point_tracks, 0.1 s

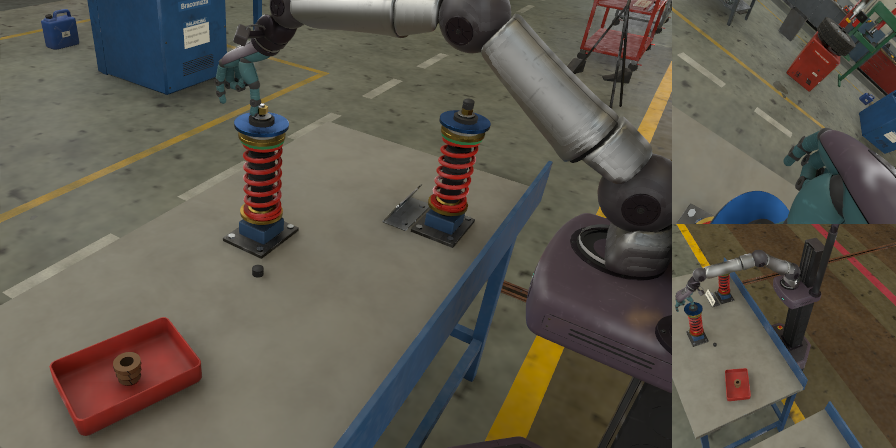R -196 -244 1172, -7 83 55, -83 -35 43, 48, tips 21 3 124, 15 89 125, 6 43 74, -10 40 66, -22 39 59. Base. Camera 1502, 7 -83 -55
0: (236.5, 41.9, 1.107)
1: (250.7, 106.2, 1.158)
2: (224.9, 97.4, 1.187)
3: (0.021, 0.003, 0.124)
4: (0.015, 0.089, 0.125)
5: (0.006, 0.043, 0.074)
6: (-0.010, 0.040, 0.066)
7: (-0.022, 0.039, 0.059)
base: (0.000, 0.000, 0.000)

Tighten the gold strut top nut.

0: (241.2, 40.2, 1.119)
1: (253.7, 103.5, 1.171)
2: (230.6, 95.6, 1.197)
3: (0.013, 0.010, 0.124)
4: (0.015, 0.089, 0.126)
5: (0.006, 0.043, 0.075)
7: (-0.021, 0.039, 0.059)
